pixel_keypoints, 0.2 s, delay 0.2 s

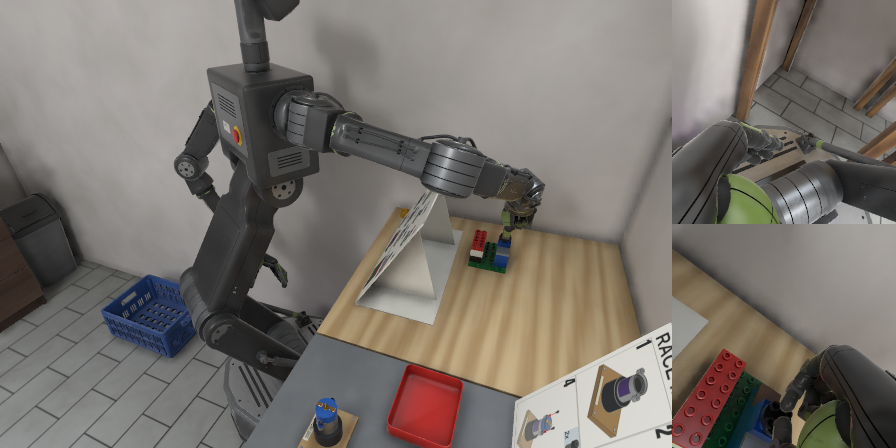R 456 32 1066, 4 85 52, 44 -48 76, 0, tips 17 36 106, 19 56 107, 6 43 74, -10 40 66, -21 39 59. L -239 213 1403, 10 94 -33, -95 -1 -31, 96, tips 15 12 123, 21 -106 124, 4 -106 125, -12 -107 122, -28 -104 102. Base. Camera 1464, -4 -85 -53

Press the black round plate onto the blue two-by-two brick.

R676463507666526503667517509t500501501i500501501m500500501r500500501l500500500 L430540500t500500500i500500500m500500500r500500500l500500500 B500500500
